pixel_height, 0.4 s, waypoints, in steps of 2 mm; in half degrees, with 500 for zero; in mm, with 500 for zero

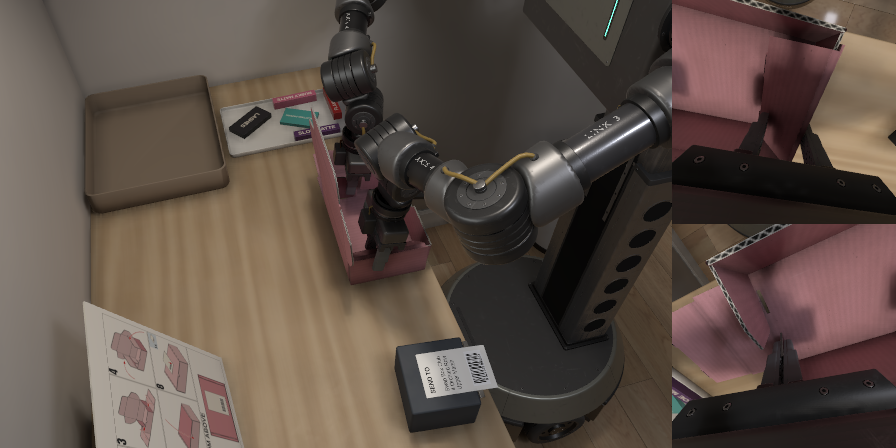R 2 933 905, -14 99 -1, 10 0 -100, 2. L 46 914 710, -18 98 -5, 23 -1 -97, 43. Camera 1770, -2 76 65, 100 3 0

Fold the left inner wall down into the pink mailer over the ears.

R350188417499500498498 L377263416494500528484
